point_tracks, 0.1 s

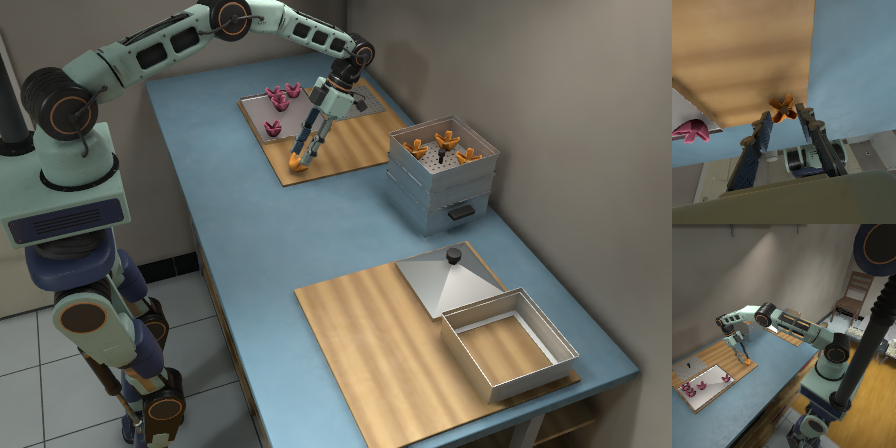R -83 -181 1614, -47 81 36, 48 58 -67, 43. Base. Camera 1822, 0 -76 -65
0: (324.1, 108.9, 1.571)
1: (296.4, 144.4, 1.635)
2: (307.4, 156.9, 1.594)
base: (0.000, 0.000, 0.000)

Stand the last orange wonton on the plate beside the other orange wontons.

0: (324.1, 107.5, 1.569)
1: (296.6, 143.3, 1.632)
2: (307.1, 155.3, 1.592)
